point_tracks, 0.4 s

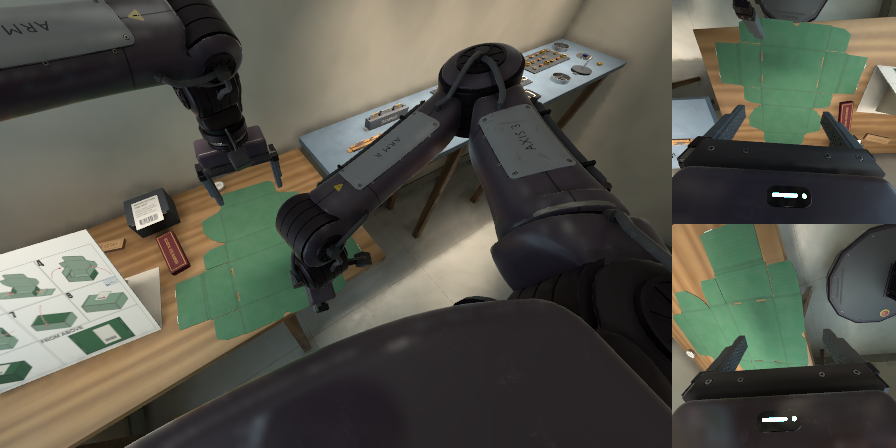R -57 127 570, -16 35 92, 30 91 -29, 110. L -176 -71 514, 0 57 82, -91 34 -23, 110. Base. Camera 697, 0 -57 -82
0: (314.5, 270.1, 0.459)
1: (302.2, 252.2, 0.589)
2: (318.1, 308.3, 0.552)
10: (227.9, 138.7, 0.415)
11: (215.7, 198.3, 0.499)
12: (279.2, 178.9, 0.529)
base: (0.000, 0.000, 0.000)

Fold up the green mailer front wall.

0: (317.4, 269.1, 0.464)
1: (303.1, 248.3, 0.591)
2: (323.9, 301.9, 0.564)
10: (227.8, 138.8, 0.415)
11: (215.6, 198.4, 0.499)
12: (279.1, 179.1, 0.529)
